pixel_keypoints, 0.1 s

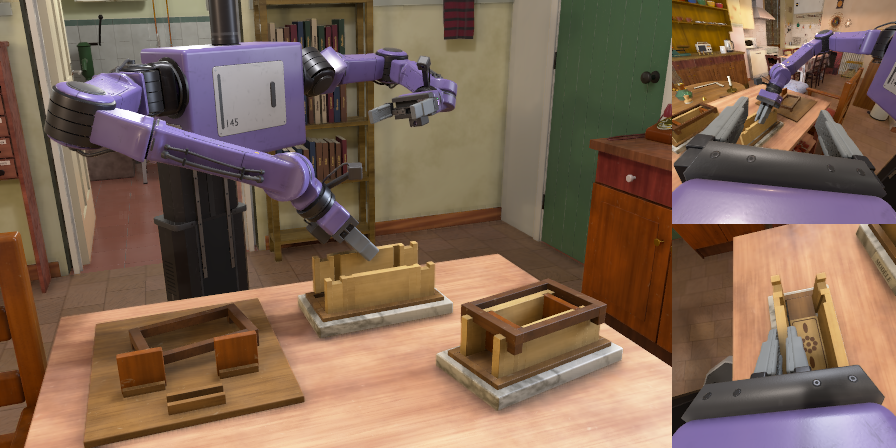R 57 46 1121, 66 61 44, 32 30 -90, 12. L 124 -234 1303, -58 34 -74, -79 -1 62, 94. Base. Camera 1311, -3 -95 -32

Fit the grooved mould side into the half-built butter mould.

R486481502528538496532543506 L584318500 B500500500
